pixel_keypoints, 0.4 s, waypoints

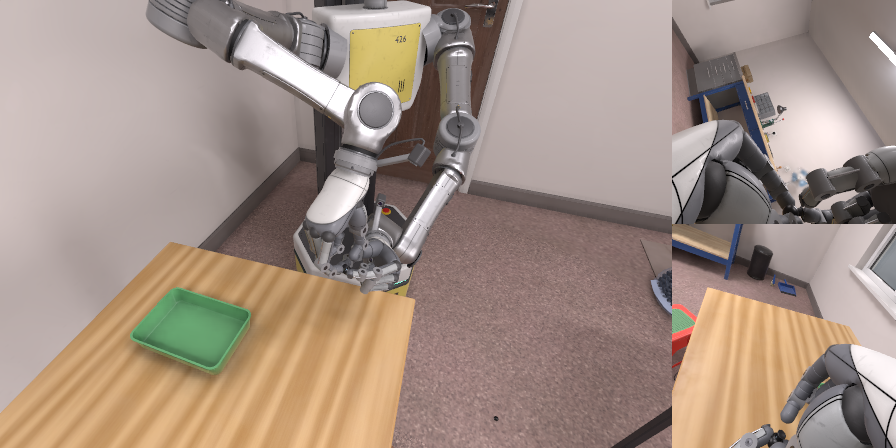R 16 64 547, 15 80 58, -71 49 -51, 10, tips 17 32 122, 18 69 124, 6 47 78, -11 44 70. L 22 75 560, -72 9 -68, -63 -49 60, 0, tips 17 -39 134, 18 -61 135, 7 -49 68, -11 -47 60. Camera 1273, -1 -76 -64

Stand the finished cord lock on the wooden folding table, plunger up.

R492475485513553499502567509t500500500i500500500m500500502r500500501 L557550500t501464483i506533481m500500500r500501500
